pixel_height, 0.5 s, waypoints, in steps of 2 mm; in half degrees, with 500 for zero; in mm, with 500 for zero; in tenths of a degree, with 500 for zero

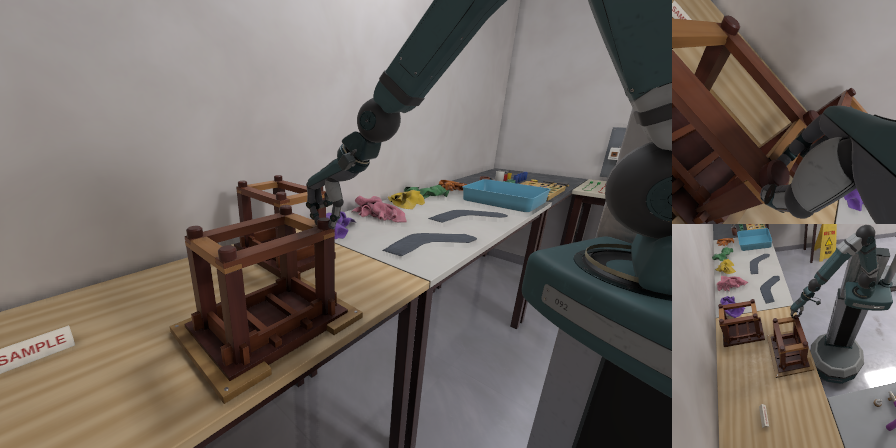R -24 223 655, 0 100 1, -79 0 61, 12, tips 15 28 124, 15 66 125, 7 45 63. Base. Camera 1267, 0 33 94, 100 0 0

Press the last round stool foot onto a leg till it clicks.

R324218525500500499488t500501500i500500500m500500501 B500500500
